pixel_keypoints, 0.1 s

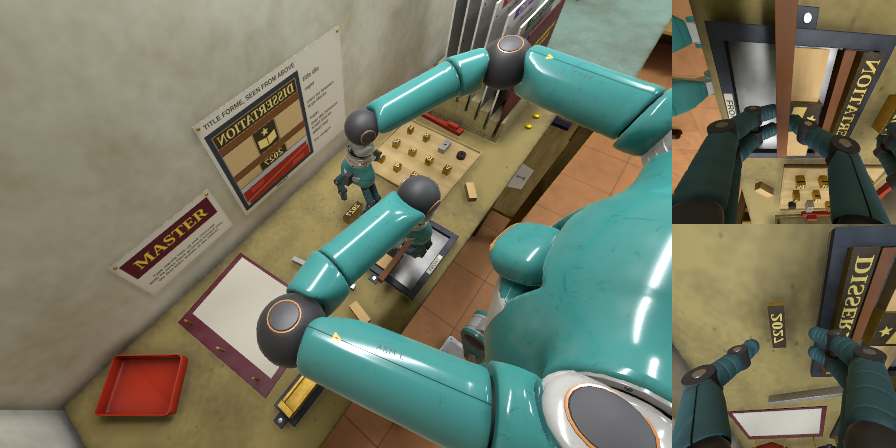R 51 -57 822, -1 60 80, 78 51 -37, 54, tips 0 -36 145, 12 35 147, -12 35 146. L 170 48 744, 12 41 90, -77 -54 35, 7, tips 0 11 145, 12 -13 146, -12 -13 146. Base. Camera 740, -8 -52 -85

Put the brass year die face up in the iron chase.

R517415504503454506527476502t500500500i500500500m500500500 L587488514581520506588526507t500470482i500525487m500525488 B500500500
